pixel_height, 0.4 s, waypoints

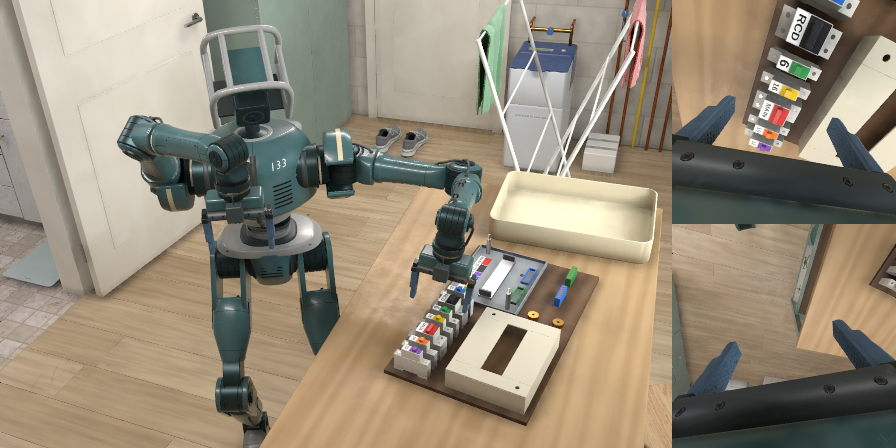R -238 826 1248, 0 100 0, 100 0 6, 110. L 175 1032 1300, -12 99 0, 92 11 -38, 110. Base. Camera 1173, -3 53 85, 100 5 0

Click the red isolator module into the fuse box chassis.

R241243347 L429300153499517488500 B500500500
